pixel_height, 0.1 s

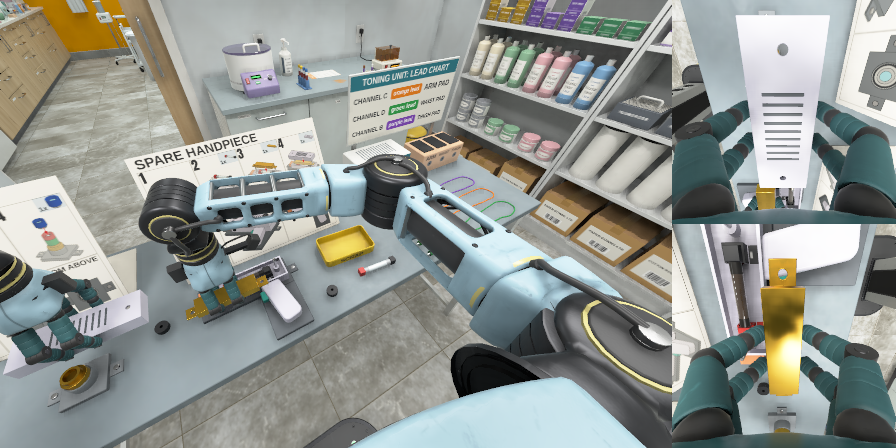R -213 445 242, 0 100 0, 49 0 -87, 28, tips 18 -23 130, 19 22 131, -19 22 131, -19 -23 131. L -418 414 163, 0 100 0, -49 0 87, 52, tips 19 33 131, 19 -35 131, -19 -35 131, -19 33 131. Base. Camera 536, 0 72 70, 100 0 0

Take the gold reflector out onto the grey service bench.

R218332052499500500486t500512497i500481494m500481494r500519493 L081327122500500500485t500487498i501521496m501521495r501480495 B500500500
